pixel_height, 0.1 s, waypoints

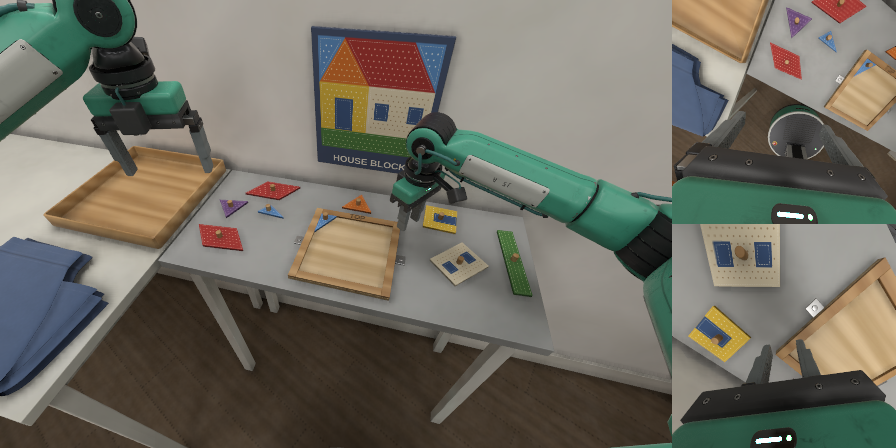R 165 494 492, -2 100 1, -76 0 -65, 36. L -265 286 408, 0 100 0, 100 0 6, 110. Base. Camera 556, 0 72 70, 100 0 0

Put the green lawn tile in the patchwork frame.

R445227062499473500500 L167164270500500500500 B500500500
